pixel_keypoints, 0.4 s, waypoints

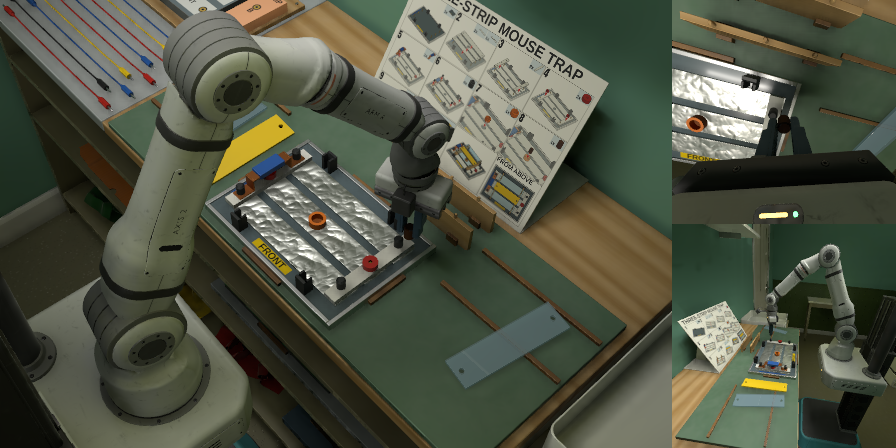R 120 4 1377, 1 63 78, 88 37 -31, 17. Base. Camera 1181, -1 -63 -78

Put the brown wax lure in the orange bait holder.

R491389531484458528501469530 B500500500
